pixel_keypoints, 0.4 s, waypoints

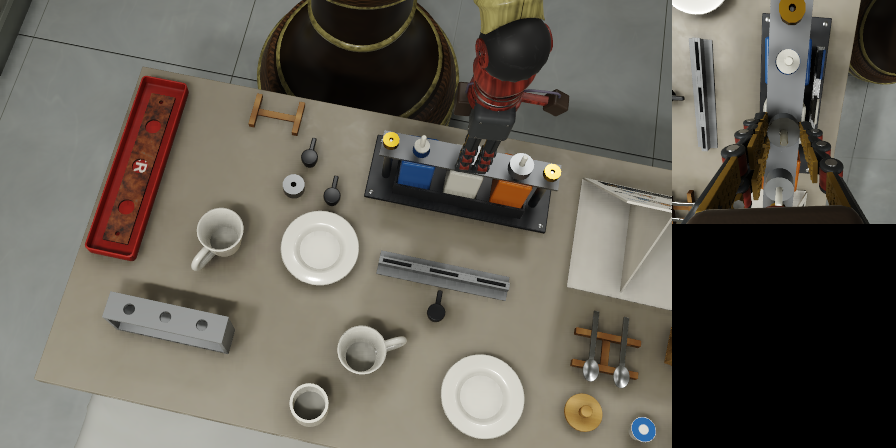R 202 -109 1176, -1 34 94, 11 -93 34, 33. Camera 1221, 0 -34 -94

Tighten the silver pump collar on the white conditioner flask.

R651329500634418498637360502
